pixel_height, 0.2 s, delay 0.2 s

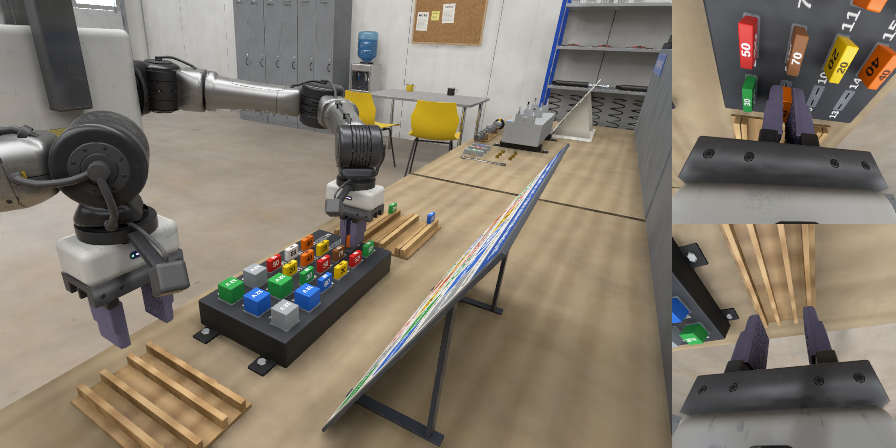R -201 274 357, 0 100 0, -55 0 -84, 40. L 43 338 702, 0 100 0, -84 0 54, 8. Base. Camera 409, 1 41 91, 100 -3 0

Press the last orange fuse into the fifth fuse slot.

R136317134 L351245051500500500492 B500500500
